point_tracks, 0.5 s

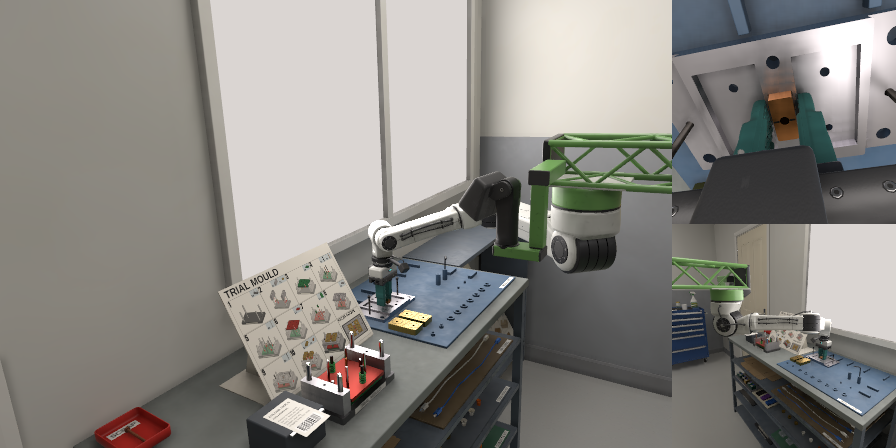R 155 246 1676, 6 96 27, 59 -25 77, 25. Base. Camera 717, -6 -96 -26
0: (381.9, 264.2, 1.644)
1: (379.5, 301.7, 1.659)
2: (386.7, 296.7, 1.693)
base: (0.000, 0.000, 0.000)

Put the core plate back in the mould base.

0: (380.7, 235.6, 1.620)
1: (380.4, 272.8, 1.644)
2: (383.6, 270.7, 1.659)
